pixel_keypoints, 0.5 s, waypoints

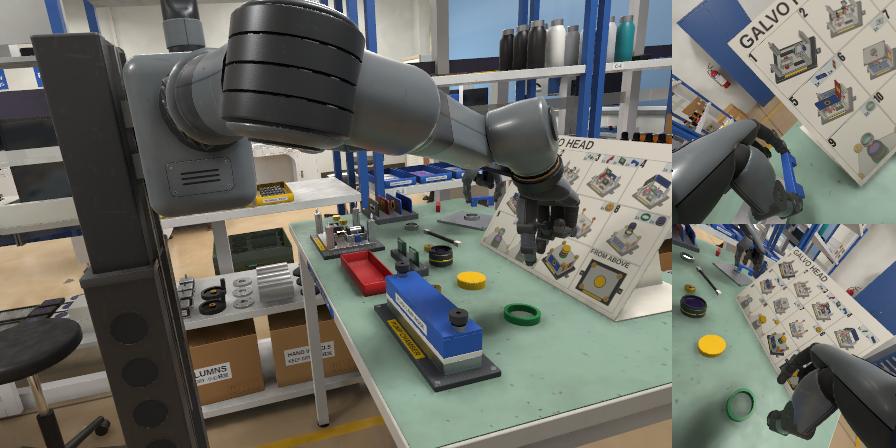R 319 41 655, 8 96 27, 76 -23 61, 23, tips 17 19 124, 26 73 125, 6 44 75, -13 40 67. L 391 -73 1113, 9 96 27, -99 10 -2, 33, tips 15 -11 124, 26 -77 125, 6 -44 64, -13 -41 57. Base. Camera 377, -8 -96 -28

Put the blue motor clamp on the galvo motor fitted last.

R705425500694542502706532498t500500500i500500500m500500499r500500500 L601366486594435492608434478t507465492i497534489m500500500r500499499 B500500500
